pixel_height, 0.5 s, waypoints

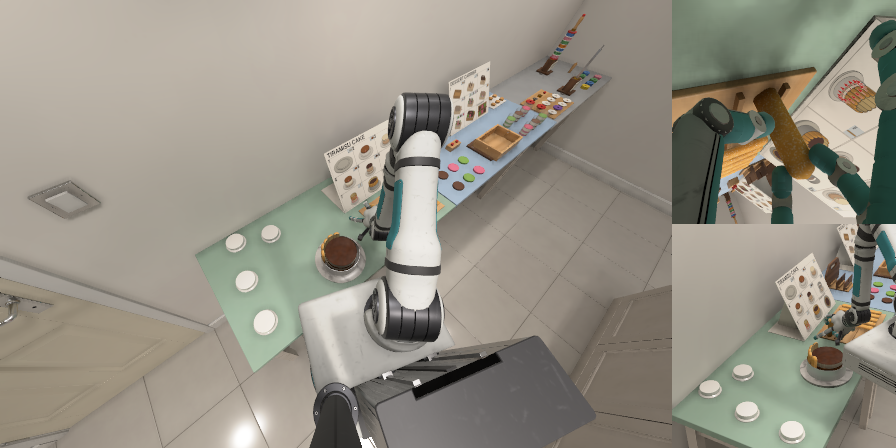R 163 819 589, 3 64 77, 3 -77 64, 40, tips 0 -26 145, 94 -30 142, 19 22 146, -19 23 146, -95 -31 142. Base. Camera 888, 0 84 54, 100 0 0

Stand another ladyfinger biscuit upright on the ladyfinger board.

R371213061499501500521t500486502i519494487m505510501r496509501l482494487 B501500500
